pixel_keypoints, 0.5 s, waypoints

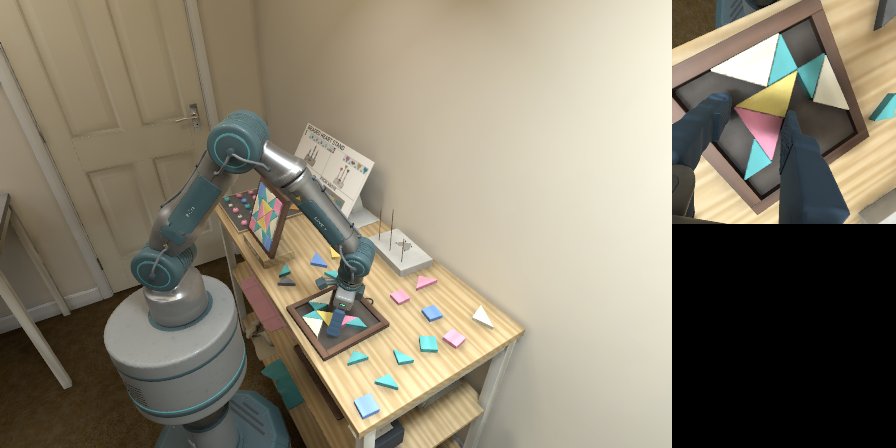R 7 249 1091, -19 69 70, 23 -66 71, 63. Base. Camera 840, -1 -84 -55

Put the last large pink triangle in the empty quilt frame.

R510569470 B500500500
